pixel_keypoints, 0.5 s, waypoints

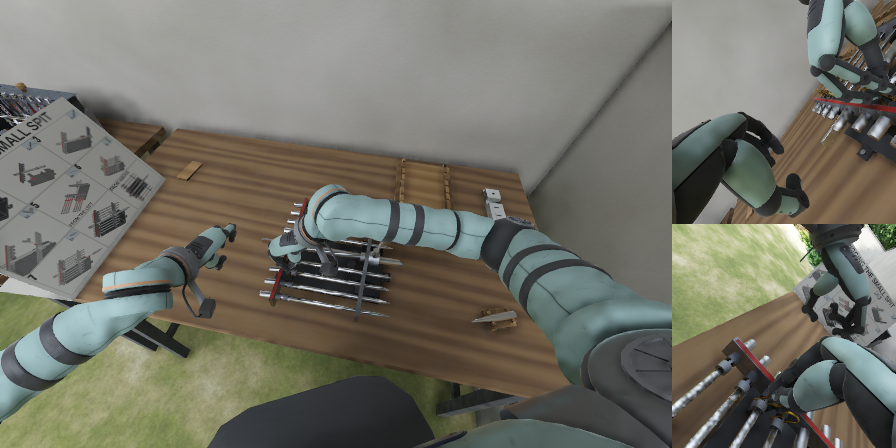R -102 91 574, -2 62 78, -99 -10 5, 0, tips 9 37 103, 16 41 105, 2 46 106. L -223 53 561, 1 25 97, -33 92 -23, 16, tips 14 -19 91, 14 -60 91, 5 -36 62. Base. Camera 614, 2 -63 -78

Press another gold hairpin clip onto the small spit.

R444511505458562504446560505t503504499i501497499m502497499 L364519502389550500397522503t500500500i500500500m500500500 B500500500
